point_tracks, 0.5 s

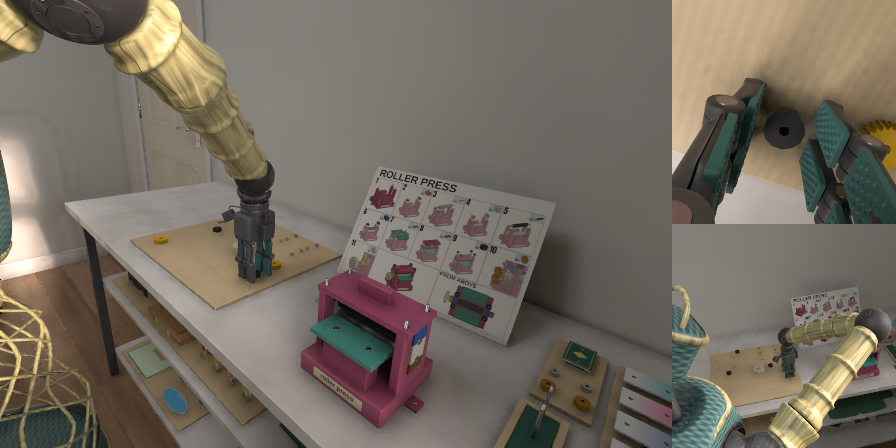R -194 109 852, -7 94 34, 61 -23 76, 37. Base. Camera 442, 7 -93 -35
0: (253.9, 221.6, 0.811)
1: (244.6, 272.4, 0.830)
2: (263.3, 264.7, 0.873)
base: (0.000, 0.000, 0.000)

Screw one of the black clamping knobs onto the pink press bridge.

0: (253.8, 221.6, 0.811)
1: (249.2, 270.4, 0.841)
2: (259.0, 266.4, 0.864)
